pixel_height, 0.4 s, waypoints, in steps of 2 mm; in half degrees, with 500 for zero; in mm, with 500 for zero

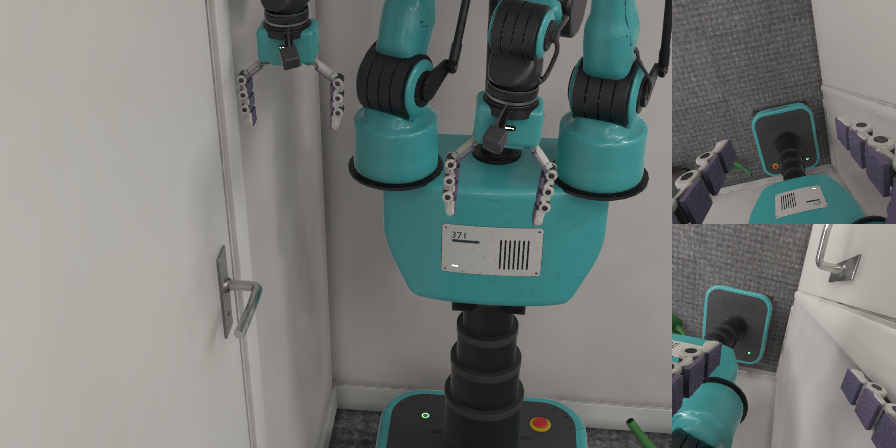R -88 749 1468, 0 100 0, -99 0 15, 116. L 185 761 1223, -8 100 -1, -99 -8 13, 101. Camera 1983, -2 53 85, 100 3 0

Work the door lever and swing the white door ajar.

R298117617500500500500 L425233583494492539488
